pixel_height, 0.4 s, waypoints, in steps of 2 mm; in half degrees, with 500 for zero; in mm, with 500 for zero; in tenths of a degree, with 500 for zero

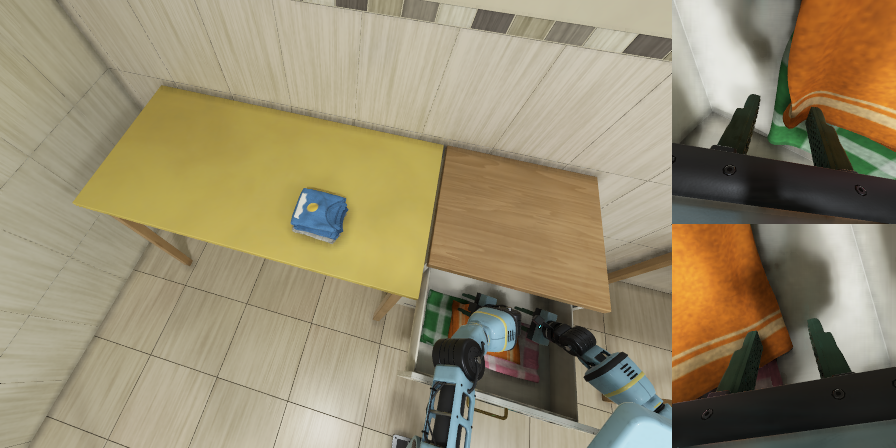R 668 1160 167, -34 81 47, 34 -36 87, 46. L 481 1161 216, -26 86 44, -33 35 -88, 46. Base. Camera 1787, 0 90 43, 100 1 0

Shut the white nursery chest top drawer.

R524325343493501494500 L466311341493501495500 B500500500
